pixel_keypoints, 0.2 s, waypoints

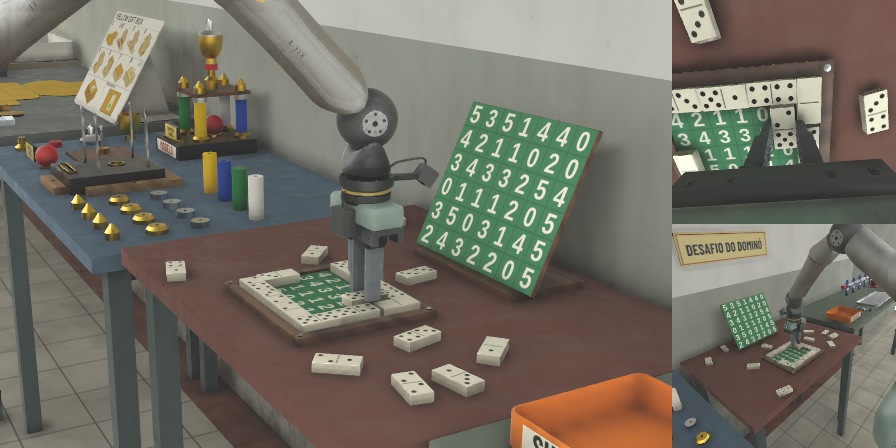R 38 83 1287, 0 96 28, 48 24 -84, 27. Base. Camera 475, 0 -96 -28

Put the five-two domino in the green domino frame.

R532464499527592490534599508
